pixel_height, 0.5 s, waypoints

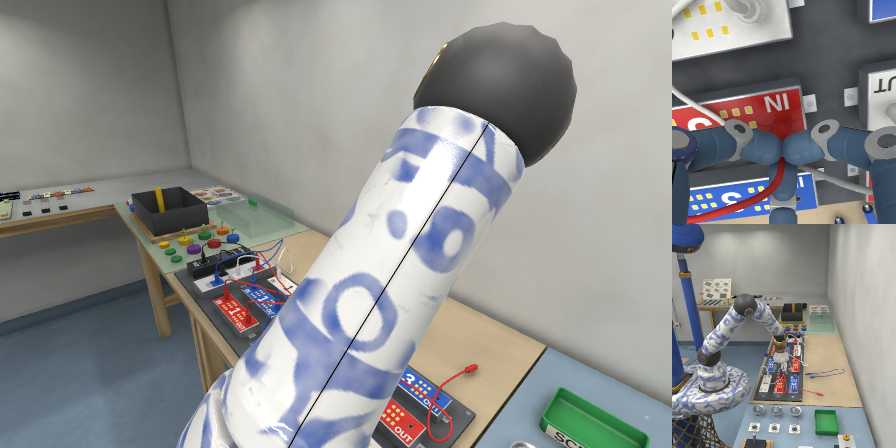R 49 482 463, -1 100 0, -2 0 100, 3, tips 0 -10 131, 7 3 131, -9 5 131. Base. Camera 538, 1 37 93, 100 -1 0

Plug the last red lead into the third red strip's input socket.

R358369054500500500524t500488503i510507502m492506502 B500500500
